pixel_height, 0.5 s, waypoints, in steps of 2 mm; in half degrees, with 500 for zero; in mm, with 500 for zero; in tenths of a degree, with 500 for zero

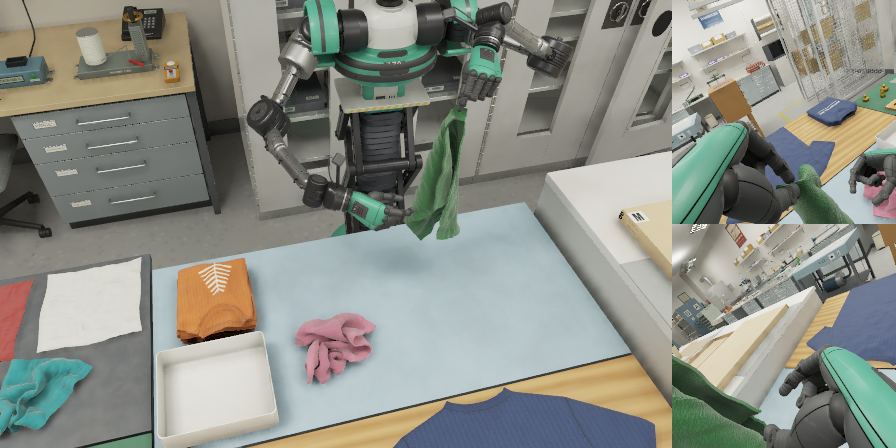R 161 929 980, 85 30 44, 47 -1 -88, 20, tips 15 22 124, 15 71 125, 6 43 74, -10 40 66, -21 40 59. L 281 706 1072, -31 90 -31, 3 34 94, 0, tips 17 -39 123, 18 -54 124, 6 -45 63, -10 -42 56, -22 -41 51. Base. Camera 2077, 0 71 70, 100 1 0

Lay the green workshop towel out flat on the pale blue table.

R409205572503500497501t500500500i500500500m500500500r500500500l501500499 L460104686500503500500t500482493i502517492m500500500r500500500l500500500 B500500500
